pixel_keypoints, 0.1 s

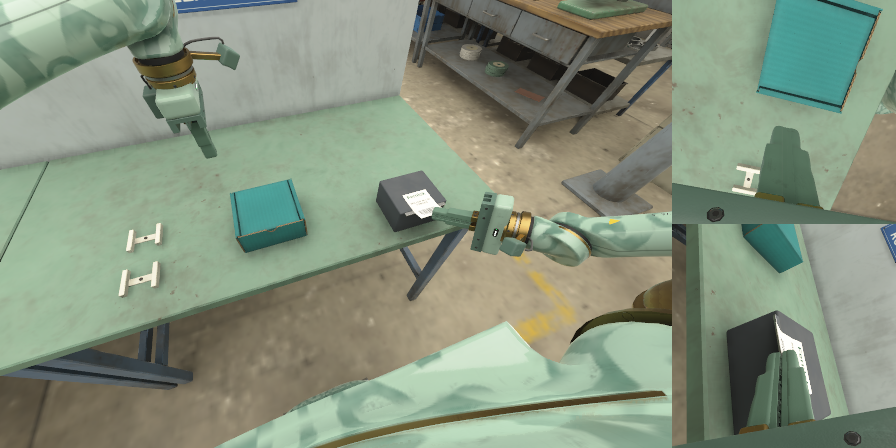R 218 -21 528, -84 -23 50, -12 -81 -57, 0. L -230 -135 451, 0 59 81, 35 76 -55, 0. Base. Head -20 54. Camera 503, 0 -59 -81

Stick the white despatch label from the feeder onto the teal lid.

R674499455604486462606474461 L349317568380415552380402557 B500500500
